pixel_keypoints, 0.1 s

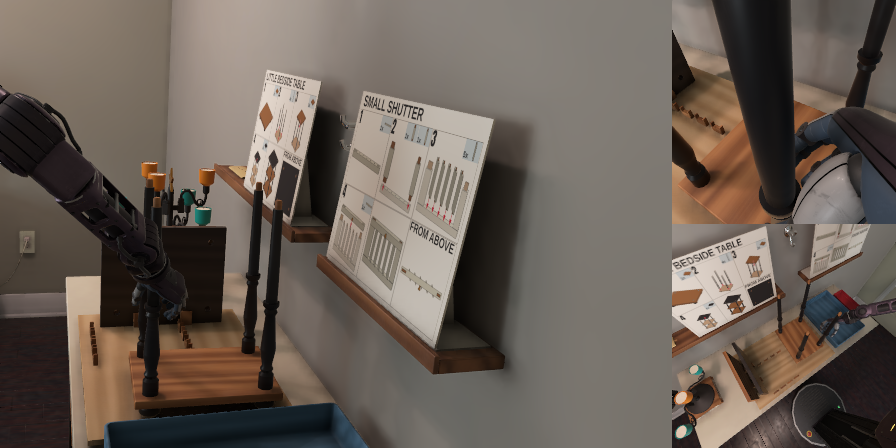R -330 139 1338, -53 60 60, 81 15 57, 47, tips 10 10 104, 19 67 105, 9 73 105, -11 65 102, -23 65 93. Base. Camera 707, 9 -97 -23

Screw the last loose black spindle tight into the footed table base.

R345557501298611499336617502t502498500i498507499m496497500r500506500l500507499 B500500500
